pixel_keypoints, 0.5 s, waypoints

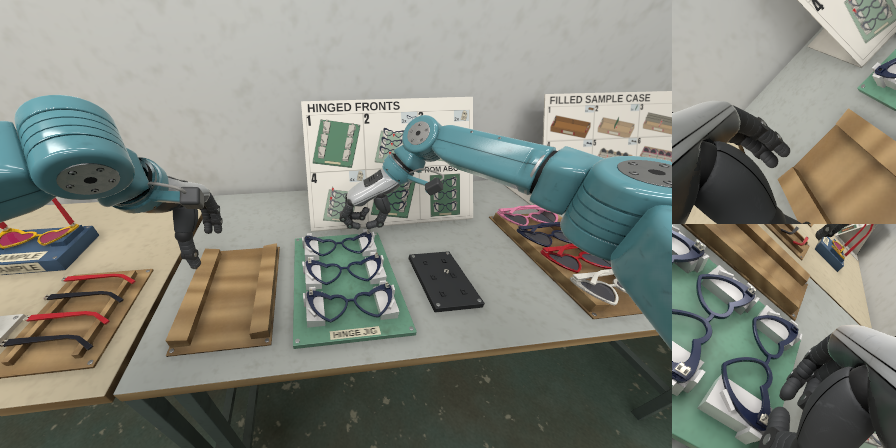R 60 11 577, 0 80 60, -100 -1 1, 3, tips 17 34 106, 18 60 108, 6 43 74. L -218 30 431, 0 81 59, 4 59 -81, 71, tips 15 -4 124, 21 -90 126, 4 -90 126. Base. Camera 394, 0 -80 -60

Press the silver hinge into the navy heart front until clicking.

R532449523531518520524518519t500500500i500500499m500500500 L344427500357556495378500504t500500500i500500500m500500500 B500500500
